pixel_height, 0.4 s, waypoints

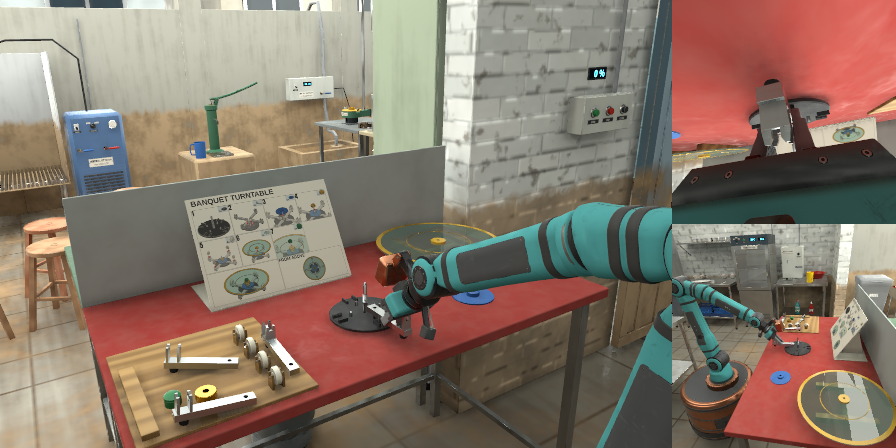R 111 583 1107, -35 72 60, -87 0 -50, 22. Camera 626, -1 30 95, 100 3 0

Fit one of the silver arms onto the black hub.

R391324028500500500487
